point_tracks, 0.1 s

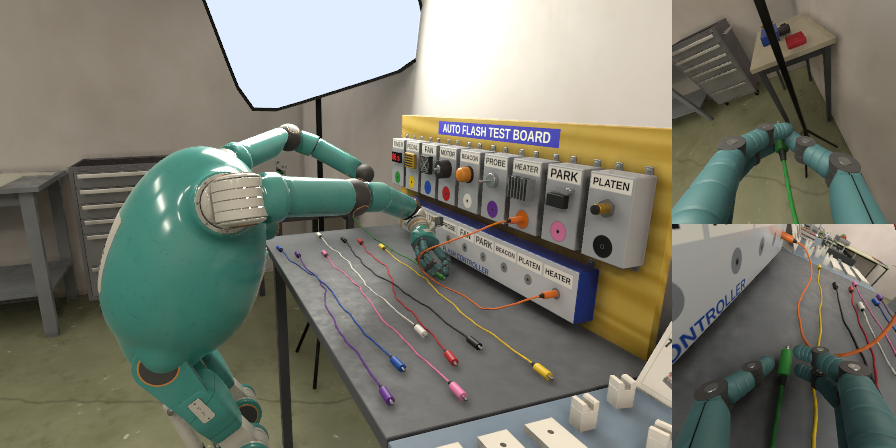R 278 123 1256, 24 72 -65, -81 -22 -54, 20, tips 0 -19 145, 12 18 146, -12 19 147. L 24 -102 1891, -33 32 89, 93 29 24, 0, tips 0 8 145, 12 1 143, -12 -15 147. Base. Camera 462, -2 -97 -25
0: (422.5, 236.1, 1.334)
1: (444.1, 270.3, 1.266)
2: (433.7, 267.9, 1.245)
3: (0.000, -0.019, 0.145)
4: (0.012, 0.018, 0.146)
5: (-0.012, 0.019, 0.147)
10: (351.8, 185.9, 1.785)
11: (343.2, 198.4, 1.894)
12: (338.6, 196.9, 1.889)
13: (0.000, 0.008, 0.145)
14: (0.012, 0.001, 0.143)
15: (-0.012, -0.015, 0.147)
base: (0.000, 0.000, 0.000)

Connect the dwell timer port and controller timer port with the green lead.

0: (422.2, 236.2, 1.335)
1: (443.7, 270.3, 1.267)
2: (433.6, 268.0, 1.246)
3: (0.000, -0.017, 0.145)
4: (0.012, 0.016, 0.146)
5: (-0.012, 0.016, 0.147)
13: (0.000, -0.002, 0.140)
14: (0.012, 0.003, 0.142)
15: (-0.012, 0.003, 0.139)
